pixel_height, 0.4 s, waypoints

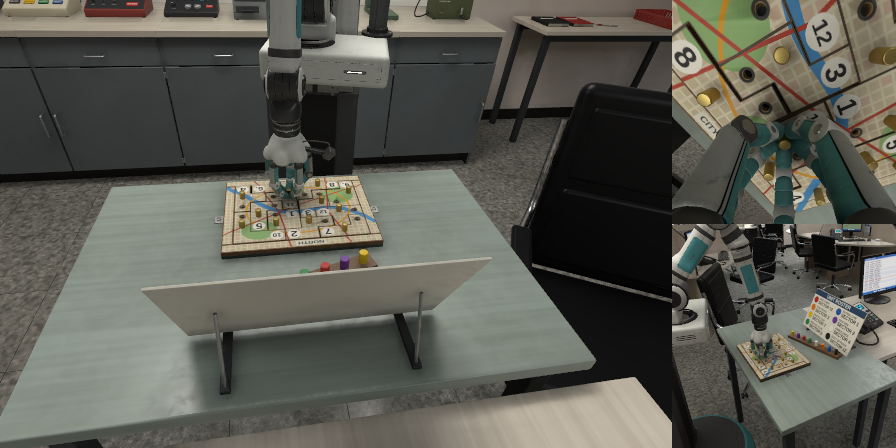R -91 533 804, 0 100 -1, -95 0 -31, 12, tips 0 -14 146, 14 -4 147, 9 12 146, -8 11 146, -13 -4 147. Base. Camera 568, 2 62 79, 100 -4 0

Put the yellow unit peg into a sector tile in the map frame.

R288179065501498500522t500489501i510496499m507509499r494509499l489496499 B500499500
